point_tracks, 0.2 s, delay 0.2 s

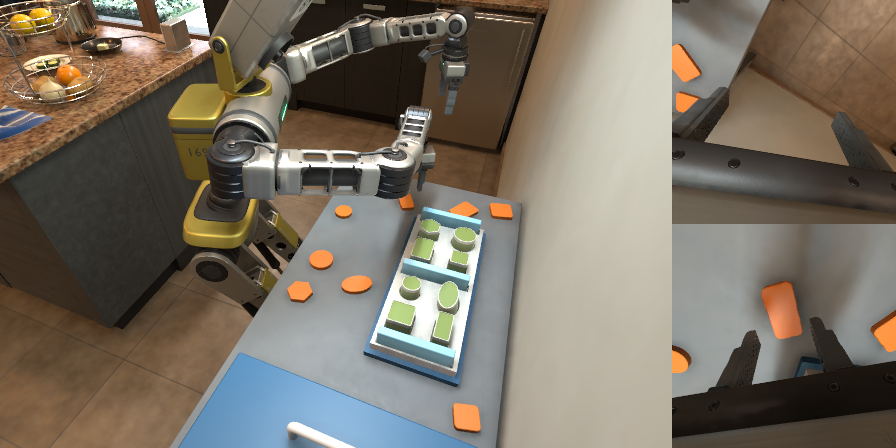R 204 -106 1154, 0 74 67, 100 -4 4, 54. L 315 -356 1176, 0 74 68, 4 -68 74, 110. Base. Camera 767, 0 -74 -68
0: (412.4, 148.9, 1.074)
1: (394.1, 186.0, 1.153)
2: (420.2, 185.1, 1.156)
10: (452.4, 57.3, 1.094)
11: (441.0, 89.5, 1.223)
12: (448.2, 110.1, 1.128)
base: (0.000, 0.000, 0.000)

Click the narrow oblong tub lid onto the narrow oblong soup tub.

0: (411.6, 150.8, 1.082)
1: (393.7, 187.7, 1.160)
2: (419.4, 186.2, 1.165)
10: (452.4, 57.2, 1.094)
11: (441.0, 89.5, 1.223)
12: (448.1, 110.0, 1.127)
